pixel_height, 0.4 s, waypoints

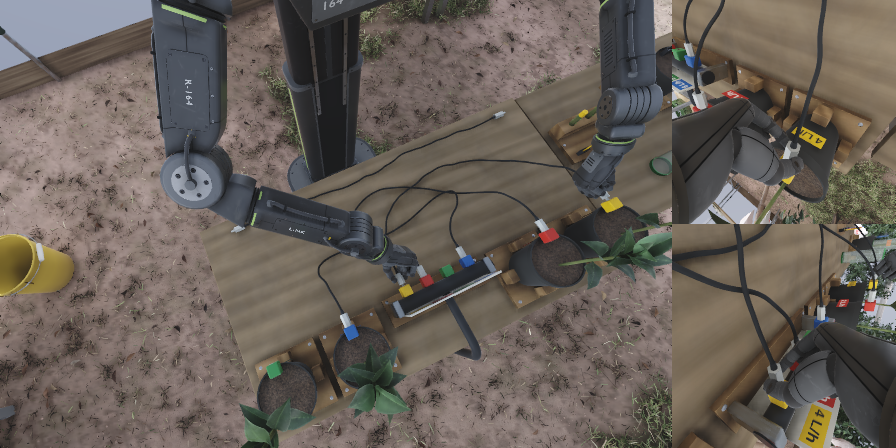R 134 734 83, 16 74 -65, 89 17 41, 5, tips 18 27 104, 14 53 106, 6 38 52, -8 36 47, -18 35 42. L 577 656 264, 71 55 -44, 70 -62 36, 6, tips 16 -26 104, 15 -53 105, 6 -38 53, -9 -36 47, -18 -35 43. Base. Camera 809, -2 96 28, 100 2 0

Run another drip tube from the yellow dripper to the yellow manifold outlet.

R394269073493499498500t500500500i500499500m500500500r500499501l501499501 L595184151501503501499t500499500i500501500m500501500r500500500l501501500 B500500500
